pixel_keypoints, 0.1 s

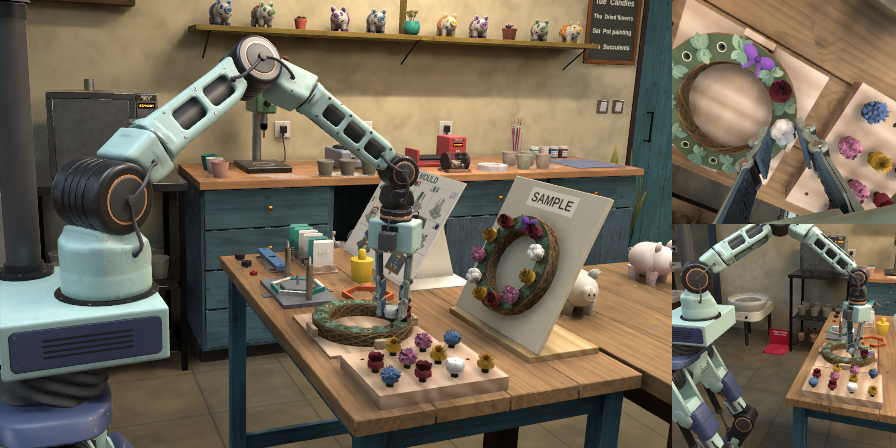R 115 168 1426, -2 98 22, 90 12 -42, 33. Base. Camera 551, 3 -98 -21

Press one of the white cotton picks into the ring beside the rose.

R557544502544626501564631503 B500500500
